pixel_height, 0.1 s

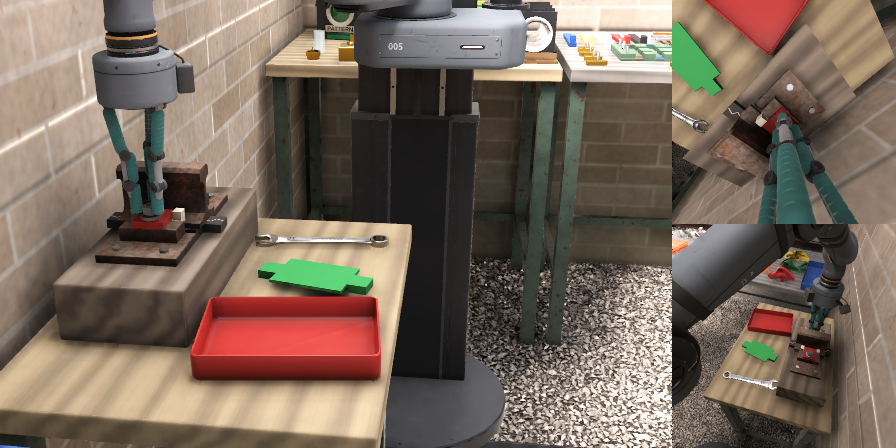R -254 378 1033, 0 100 1, -17 1 -99, 18. Base. Camera 521, 0 37 93, 100 1 0

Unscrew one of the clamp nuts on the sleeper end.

R148200144500549501511 B500500500
